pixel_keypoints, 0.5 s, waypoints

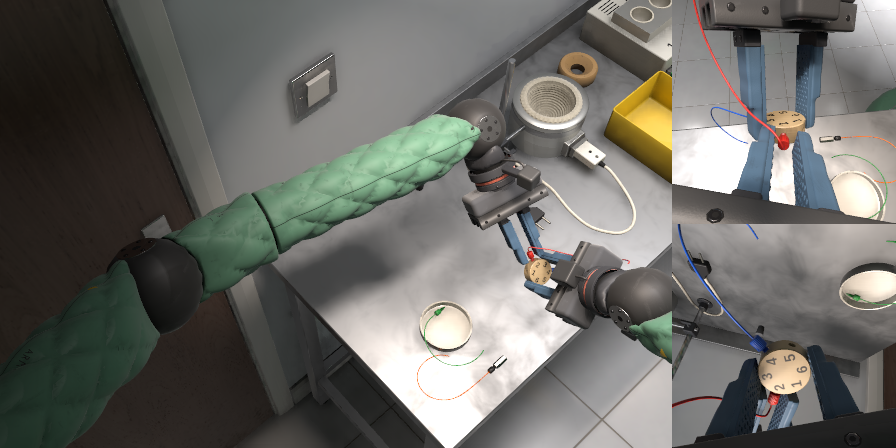R 312 74 1122, -36 -12 92, -49 87 -8, 39. L 292 42 1119, 44 86 26, -88 47 -4, 16. Camera 1190, -6 -53 -85

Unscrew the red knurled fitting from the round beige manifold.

R757594500711550500696591500 L660436499684541505697536494
